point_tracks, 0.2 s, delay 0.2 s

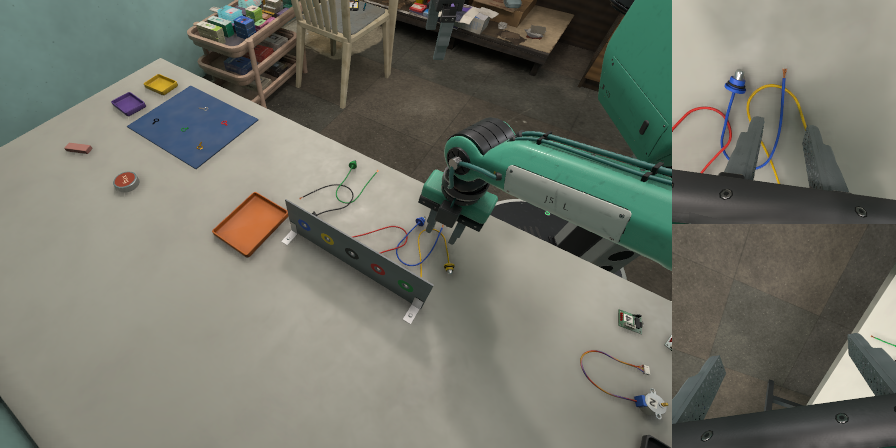R 206 -386 703, 2 56 83, -3 83 -56, 110. L 202 14 644, 1 56 83, 83 46 -32, 36. Camera 589, -1 -57 -82
0: (449.7, -32.4, 0.604)
1: (430.4, 20.9, 0.739)
2: (439.0, 53.4, 0.666)
10: (459.9, 189.6, 0.545)
11: (455.2, 237.3, 0.635)
12: (428.0, 223.6, 0.653)

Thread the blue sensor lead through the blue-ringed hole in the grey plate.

0: (449.6, -32.3, 0.604)
1: (430.3, 21.0, 0.739)
2: (438.9, 53.5, 0.666)
10: (450.1, 207.4, 0.556)
11: (439.8, 248.1, 0.651)
12: (427.1, 241.5, 0.660)
